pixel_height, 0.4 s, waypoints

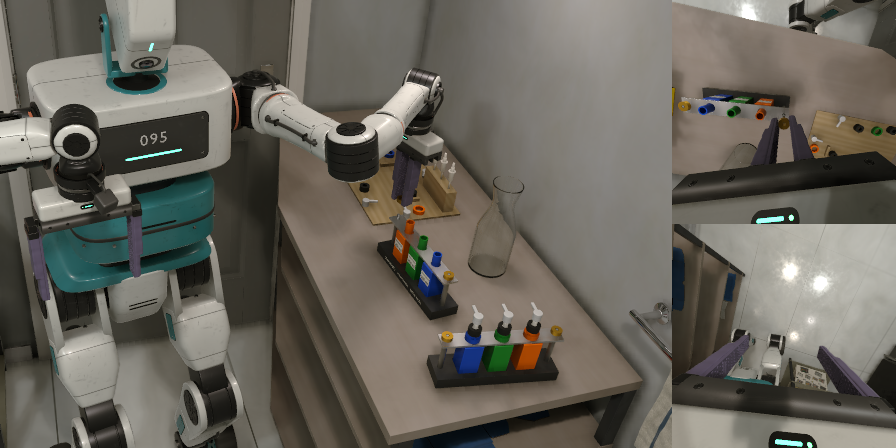R -297 831 956, 0 100 0, -87 0 -49, 128. L 235 939 1418, 0 100 0, -63 0 78, 20. Base. Camera 1088, 6 58 81, 100 -10 0

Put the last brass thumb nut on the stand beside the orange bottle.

L399208118500500500490 B500500500
